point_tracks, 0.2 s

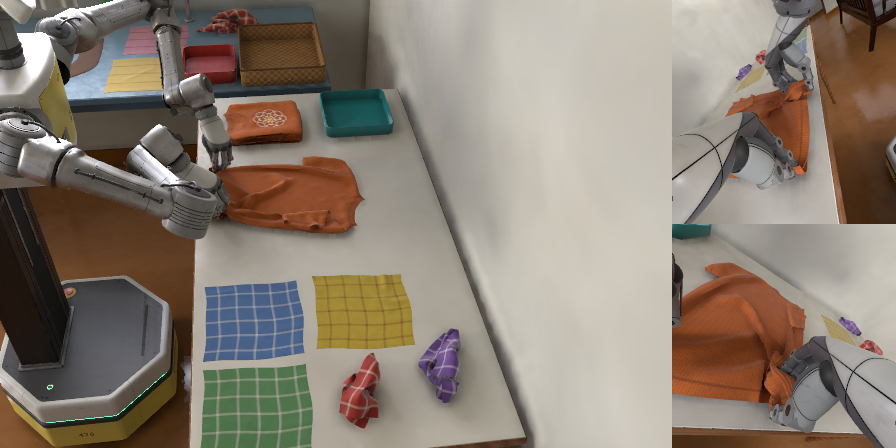R -349 -51 1909, -1 74 67, 97 18 -18, 38, tips 14 24 134, 24 80 135, 6 77 135, -11 74 131. L -355 -172 2049, -2 74 67, -58 -56 59, 0, tips 18 -45 134, 27 -54 136, 5 -53 135, -11 -51 131. Base. Camera 1288, 2 -74 -68
0: (204.4, 170.6, 1.828)
1: (199.6, 202.9, 1.914)
2: (219.2, 206.5, 1.904)
3: (0.014, 0.024, 0.134)
4: (0.024, 0.080, 0.135)
5: (0.006, 0.077, 0.135)
6: (-0.011, 0.074, 0.131)
10: (212.1, 132.1, 1.968)
11: (214.5, 163.7, 2.055)
12: (217.7, 167.1, 2.043)
13: (0.018, -0.045, 0.134)
14: (0.027, -0.054, 0.136)
15: (0.005, -0.053, 0.135)
16: (-0.011, -0.051, 0.131)
base: (0.000, 0.000, 0.000)

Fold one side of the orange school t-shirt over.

0: (204.5, 170.1, 1.828)
1: (199.5, 202.4, 1.914)
2: (219.3, 206.0, 1.904)
3: (0.015, 0.024, 0.134)
4: (0.024, 0.083, 0.134)
5: (0.007, 0.077, 0.135)
6: (-0.011, 0.076, 0.131)
10: (212.1, 132.2, 1.968)
11: (214.5, 163.8, 2.055)
12: (217.7, 167.2, 2.043)
13: (0.025, -0.091, 0.107)
14: (0.017, -0.026, 0.120)
15: (0.005, -0.039, 0.127)
